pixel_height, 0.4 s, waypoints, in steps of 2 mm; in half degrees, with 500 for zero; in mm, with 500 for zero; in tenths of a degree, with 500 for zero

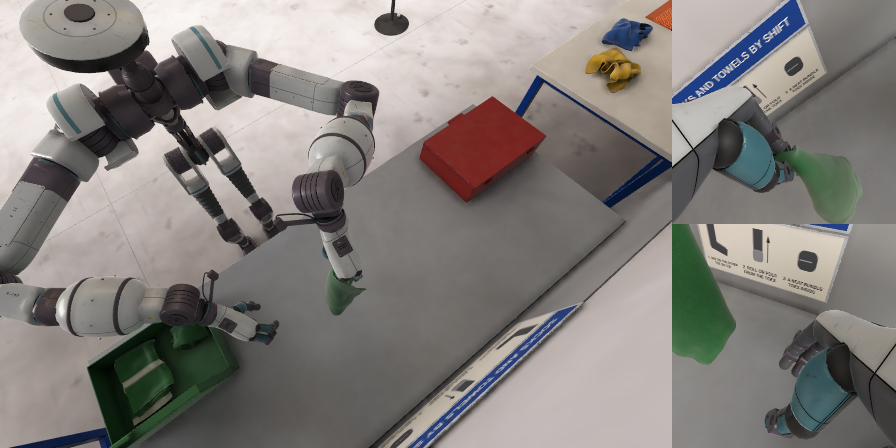R -289 981 157, 29 91 30, 71 0 -70, 59, tips 21 18 153, 30 97 155, 6 97 155. L -41 782 242, -5 99 9, -54 -10 84, 0, tips 19 -47 154, 30 -63 155, 6 -61 154. Base. Camera 1988, -6 90 42, 100 7 0

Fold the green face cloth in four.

R263316504500500500501t500500500i500500500m500500500 L340268604499524499500t506465485i499523489m501509496 B500500500
